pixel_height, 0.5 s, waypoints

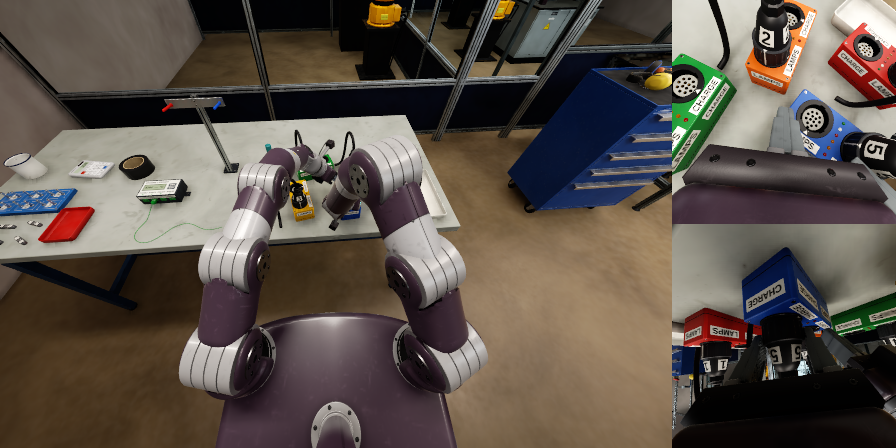R 56 604 554, 24 65 72, -95 1 31, 54. L 5 619 665, 50 77 40, 62 1 -79, 0. Camera 695, 0 81 58, 100 0 0

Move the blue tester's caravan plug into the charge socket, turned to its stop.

R350196088502541500490 L336180060498500501500
